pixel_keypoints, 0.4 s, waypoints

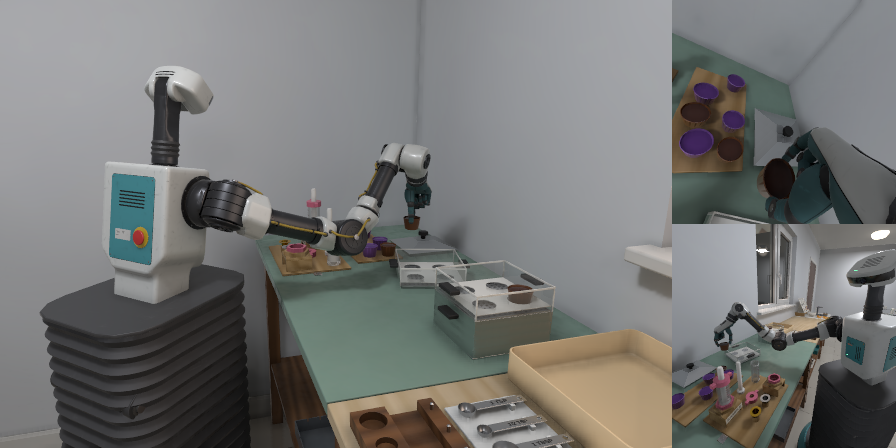R 238 -22 1557, 1 97 25, 25 -24 94, 30, tips 15 15 124, 16 77 125, 6 45 63, -10 42 56, -22 42 51. Base. Camera 521, -1 -97 -25

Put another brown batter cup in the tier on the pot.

R598427436596489441596485433t501509499i501491499m500500500r500501500l500500500 B500500500
